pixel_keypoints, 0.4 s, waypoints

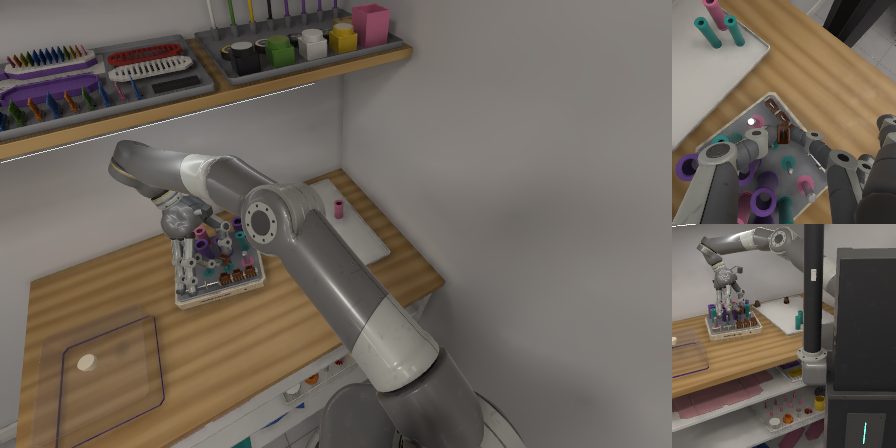R -298 79 788, 42 73 53, -39 68 -62, 14, tips 0 -21 176, 30 119 161, 0 17 179, -30 116 164. Base. Camera 778, 0 -66 -75

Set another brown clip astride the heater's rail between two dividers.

R332518454372549479370563483t500501499i500500500m500498499r500505495
